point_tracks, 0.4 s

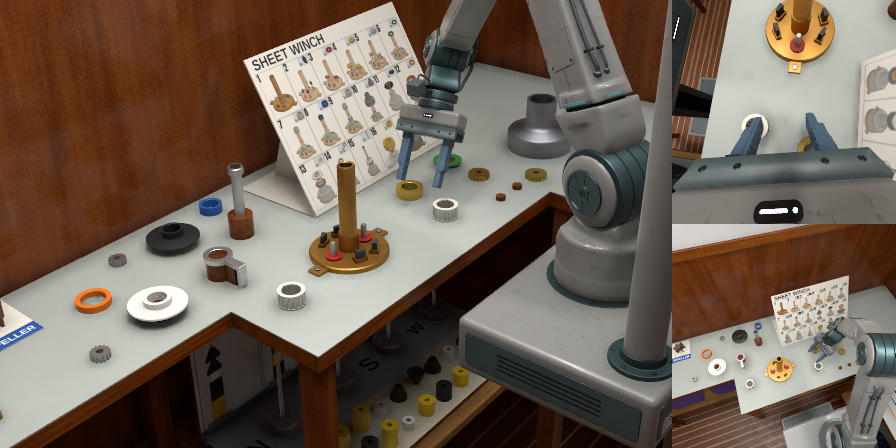R 147 -82 1650, -21 97 6, -87 -22 44, 58. Base. Camera 806, -4 -87 -49
0: (433.9, 109.0, 1.643)
1: (439.3, 180.6, 1.632)
2: (398.7, 171.9, 1.667)
base: (0.000, 0.000, 0.000)

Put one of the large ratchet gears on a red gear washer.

0: (470.3, 89.5, 1.703)
1: (475.9, 158.5, 1.693)
2: (436.0, 150.6, 1.728)
